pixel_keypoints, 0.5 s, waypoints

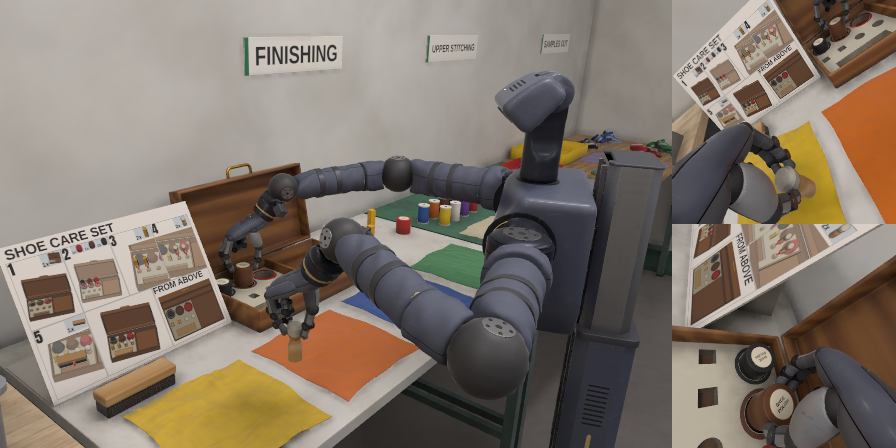R -236 104 1514, -3 95 33, -98 4 -21, 42, tips 15 17 124, 24 74 125, 6 74 125, -10 43 56, -22 41 51. L -73 185 1063, -2 94 33, 84 20 -51, 20, tips 15 -27 124, 24 -63 126, 5 -63 125, -10 -43 56, -22 -42 51. Base. Camera 680, 3 -94 -33

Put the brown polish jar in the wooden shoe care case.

R405498502416564501397565503t501521496i499489498m500489497r500500500l500500500 L458561500464656503452651497t501489497i499508498m500504498r500500500l500500500 B500500500
